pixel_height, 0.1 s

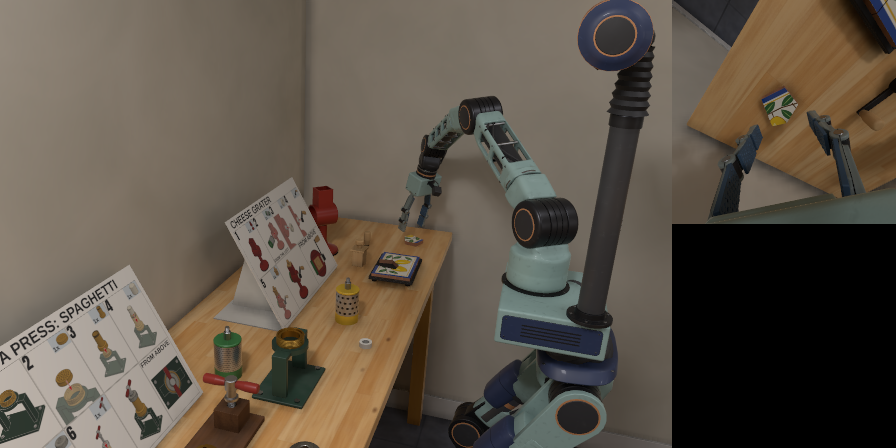R 275 712 1977, -15 97 19, -79 0 -62, 75. Base. Camera 782, 1 34 94, 100 -3 0

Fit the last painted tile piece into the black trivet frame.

R411222070500500500500
